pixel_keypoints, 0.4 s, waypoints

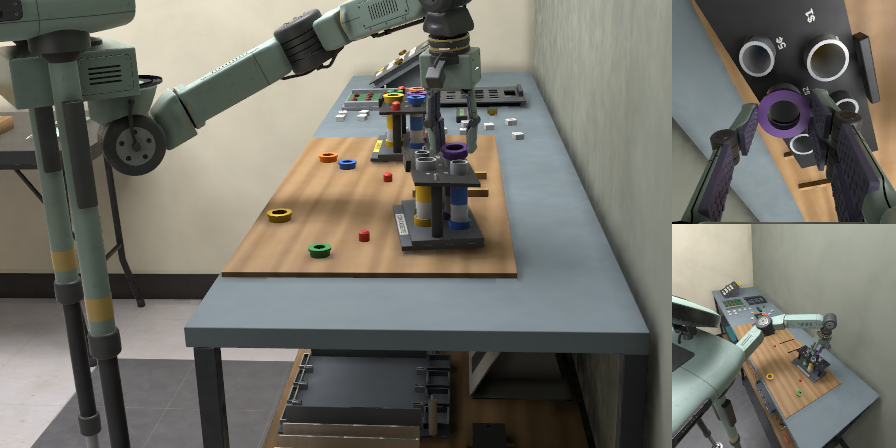R 191 -135 1487, 10 90 42, -90 -9 42, 44. Base. Camera 502, -5 -95 -31

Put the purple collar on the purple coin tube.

R616270511633381504601379501 B500500500
